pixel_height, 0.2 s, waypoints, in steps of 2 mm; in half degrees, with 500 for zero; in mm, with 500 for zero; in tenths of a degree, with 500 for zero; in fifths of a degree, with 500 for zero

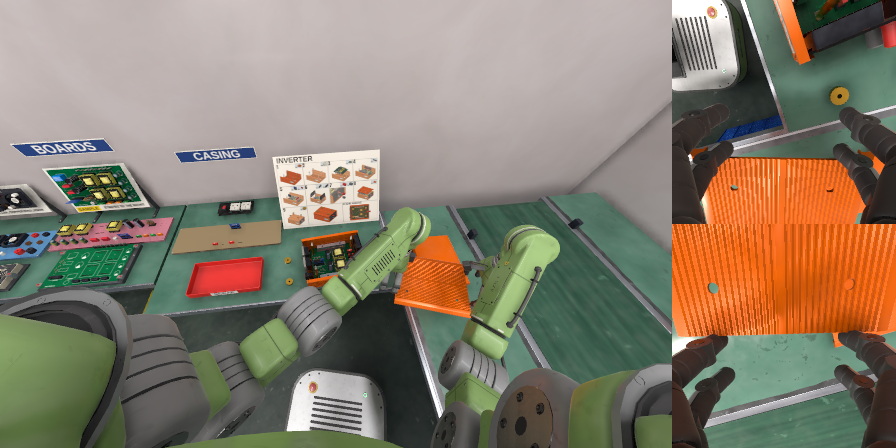R 434 676 273, 0 100 0, 20 0 98, 92, tips 18 -55 146, 18 54 147, -18 54 147, -18 -54 147. L 171 678 327, -2 100 0, 20 1 98, 92, tips 18 54 147, 18 -54 147, -18 -54 147, -18 54 147. Base. Head 7 52. Camera 1601, 0 79 62, 100 0 0

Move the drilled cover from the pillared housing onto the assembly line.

R486304449500507500501t501500500i500501500m500500500r500500500 L400283449500507498501t500500500i500499500m500499500r500501499 B500500500
